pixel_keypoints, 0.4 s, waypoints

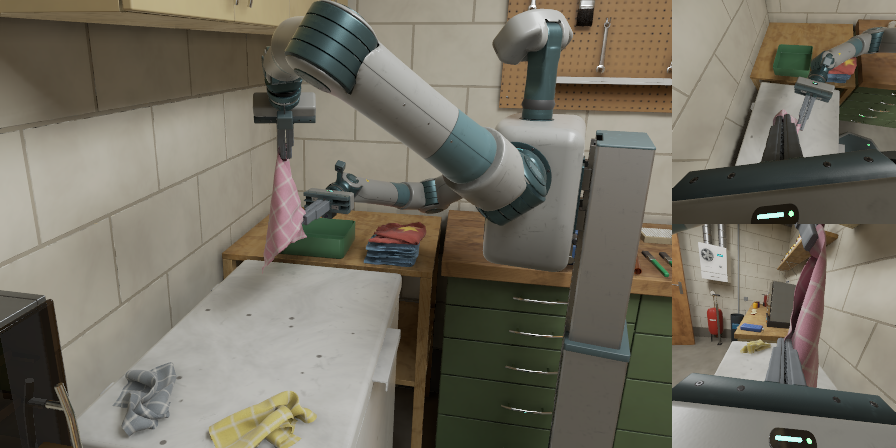R -77 -13 1369, -41 35 -84, -91 -13 39, 2. L -115 -167 1281, -5 54 84, 100 -2 7, 2. Base. Camera 665, 1 -95 -30

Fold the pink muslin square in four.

R493437504476473515471472513 L439354484450403488438403490 B500500500
